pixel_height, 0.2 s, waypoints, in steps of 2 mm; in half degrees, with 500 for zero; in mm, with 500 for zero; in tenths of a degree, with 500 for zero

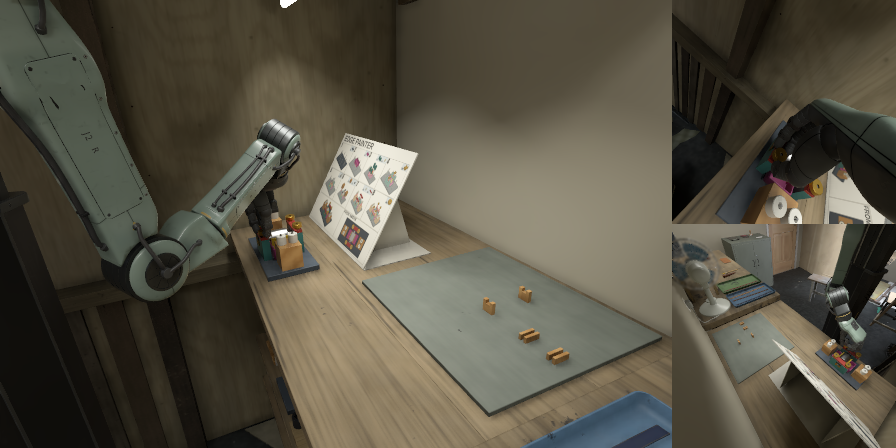R -205 346 882, -1 100 3, -50 -3 86, 20, tips 19 34 148, 31 74 150, 8 73 150, -13 48 80. Base. Camera 1277, -2 37 93, 100 7 0

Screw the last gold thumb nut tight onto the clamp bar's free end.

R262228465500506500492t501510498i499496499m500496498r500500499 B500500500
